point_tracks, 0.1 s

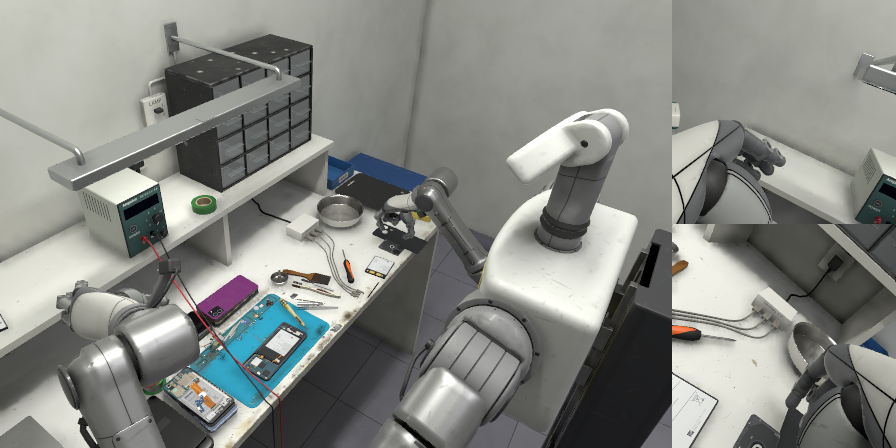R 170 26 1512, -2 78 62, -84 -35 41, 38, tips 13 13 128, 16 88 129, 7 47 80, -11 43 71. L -330 108 791, -9 -3 100, 99 9 10, 104, tips 9 10 133, 25 -112 135, 7 -113 135, -11 -113 131. Camera 964, 5 -81 -59
0: (396.7, 198.8, 1.437)
1: (401.5, 235.4, 1.500)
2: (384.0, 228.3, 1.524)
3: (0.013, 0.013, 0.128)
4: (0.016, 0.088, 0.129)
5: (0.007, 0.047, 0.080)
6: (-0.011, 0.043, 0.071)
10: (91.0, 308.1, 0.671)
11: (161.7, 296.2, 0.797)
12: (78.8, 290.1, 0.785)
13: (0.009, 0.010, 0.133)
14: (0.025, -0.112, 0.135)
15: (0.007, -0.113, 0.135)
16: (-0.011, -0.113, 0.131)

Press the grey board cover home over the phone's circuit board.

0: (396.5, 198.9, 1.437)
1: (401.3, 235.5, 1.500)
2: (383.8, 228.3, 1.524)
10: (90.7, 308.2, 0.672)
11: (161.5, 296.2, 0.797)
12: (78.7, 290.2, 0.785)
